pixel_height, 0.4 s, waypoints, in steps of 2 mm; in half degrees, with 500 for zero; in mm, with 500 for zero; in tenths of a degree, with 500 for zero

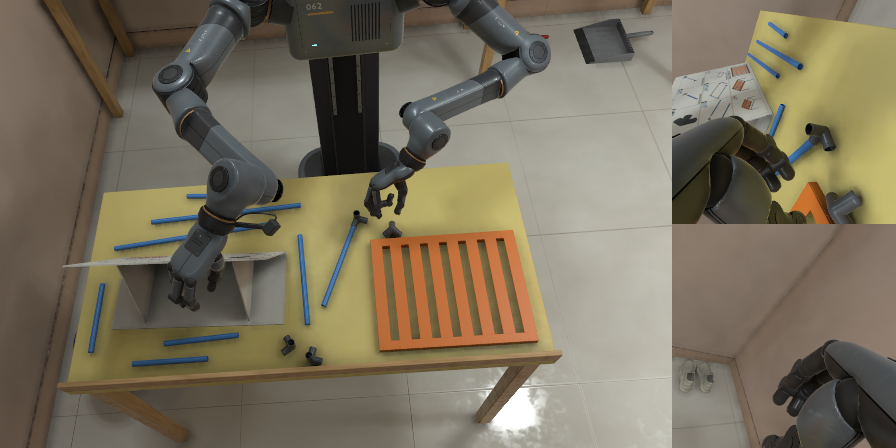R -299 920 401, -18 96 -20, -59 -27 -76, 29, tips 17 24 123, 26 70 125, 6 69 124, -13 40 67. L 53 1182 724, 4 85 -52, 100 -2 3, 29, tips 17 -24 123, 26 -71 124, 6 -70 125, -13 -40 66. Base. Camera 2051, -5 86 50, 100 6 0

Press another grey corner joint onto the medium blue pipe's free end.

R201293565t500500500i500500500m500500500r500500500 L392208423506505502502t500502500i500500500m500499500r500500500 B500500500
